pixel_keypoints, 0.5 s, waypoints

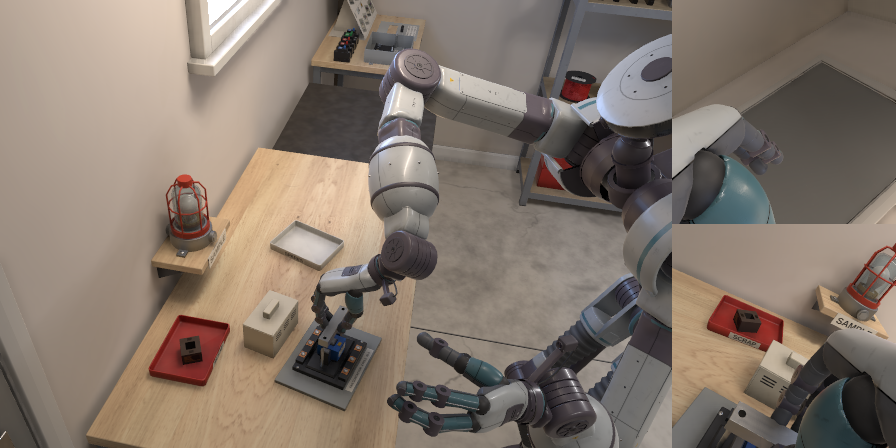R -4 212 1267, -14 81 57, -91 -34 25, 16, tips 22 39 153, 30 76 154, 5 76 154. L 116 202 831, -89 -42 18, 33 -32 89, 119, tips 21 14 152, 30 -130 154, 6 -130 154. Camera 1952, 5 -79 -61

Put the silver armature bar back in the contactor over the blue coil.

R502590509500654509491650506t502523492i500485495m500492497 L659770499590674499569753500
